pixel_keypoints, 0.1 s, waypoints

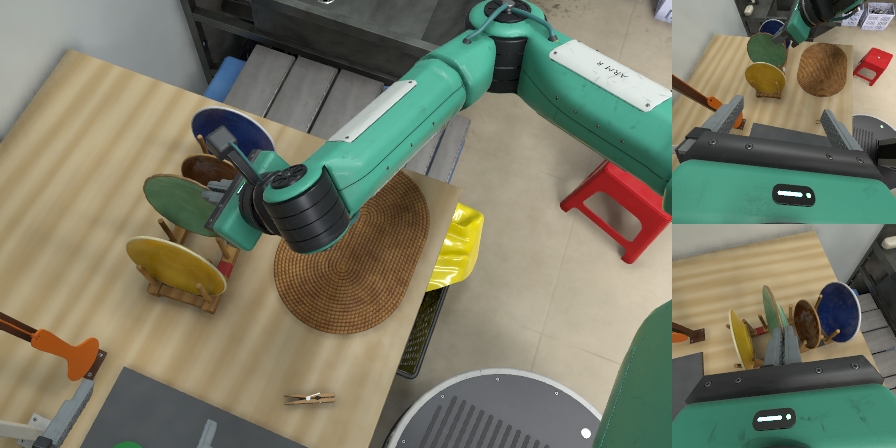R -156 -40 777, -61 -12 79, 48 -84 25, 4. L -179 181 567, 10 -48 87, 93 34 9, 110. Camera 882, 0 -39 -92

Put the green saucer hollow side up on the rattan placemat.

R421429424366430433375411432 L253906501375816501243751501
